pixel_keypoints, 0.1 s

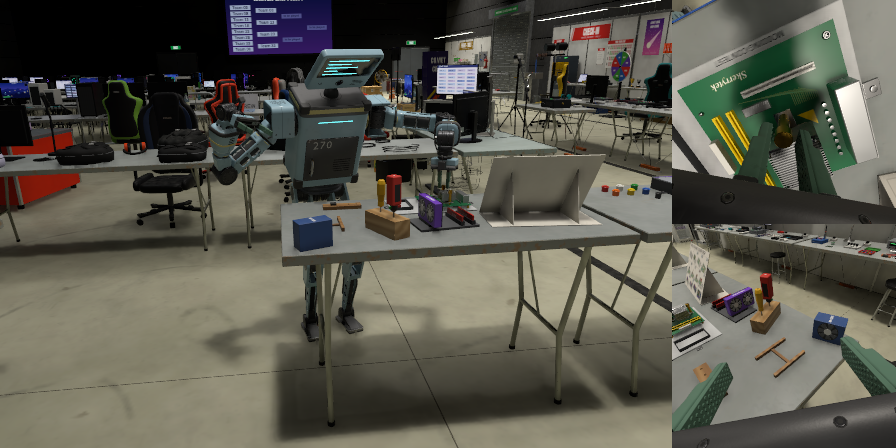R -310 -376 2047, 75 50 -43, -54 10 -84, 110. L 480 -173 2234, 2 95 30, 87 13 -47, 24. Base. Camera 611, -2 -95 -30

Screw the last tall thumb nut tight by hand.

R404344500 L607401500608441503604440498 B500500500
